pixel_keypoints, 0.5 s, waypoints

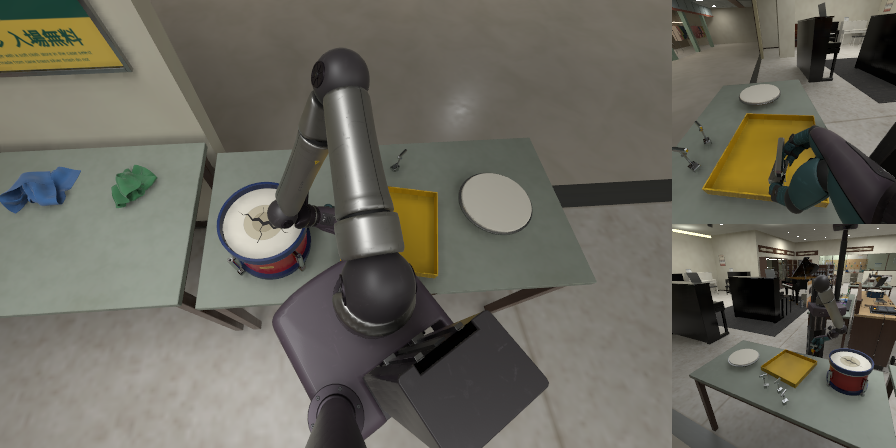R 17 -40 924, 19 -17 97, 94 31 -13, 30, tips 15 23 124, 23 69 125, 6 69 125, -10 42 56, -22 42 51. Base. Head -33 63. Camera 1020, 0 -45 -90

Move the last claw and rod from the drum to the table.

R560442619546439601555438611t501517496i499493498m500491497r500500500l501499501 B500500500
